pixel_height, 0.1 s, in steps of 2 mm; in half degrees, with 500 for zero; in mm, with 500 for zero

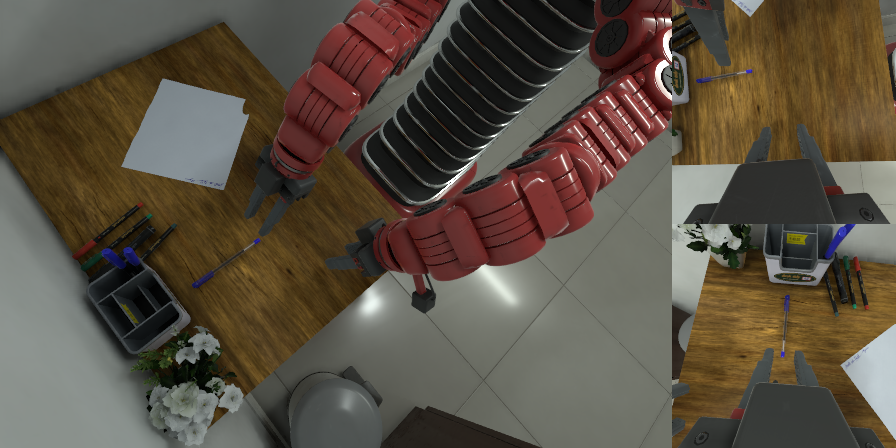R -47 547 205, -35 89 -30, -65 0 76, 28. L 96 559 152, -34 93 15, 75 17 63, 35. Camera 1400, 14 93 35, 99 -15 0

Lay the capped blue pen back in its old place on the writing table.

done
